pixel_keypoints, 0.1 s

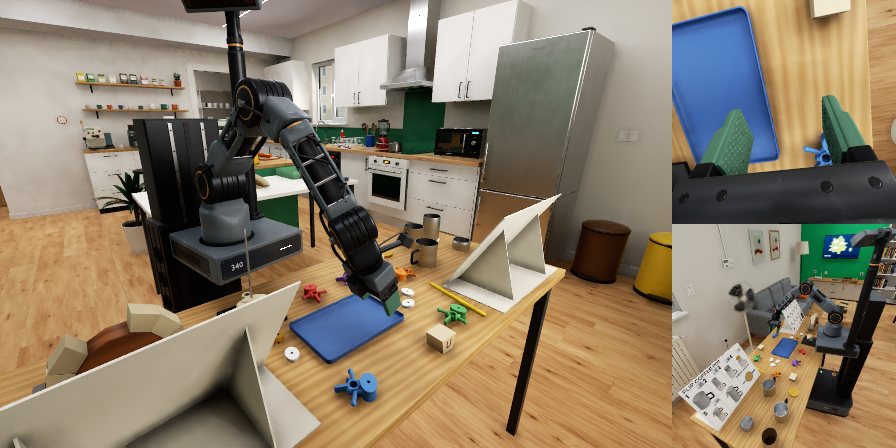R 92 158 665, 33 78 53, 62 25 -75, 66. Base. Camera 1286, 0 -95 -32

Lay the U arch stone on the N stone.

R550561511549608509580634509 B500500500
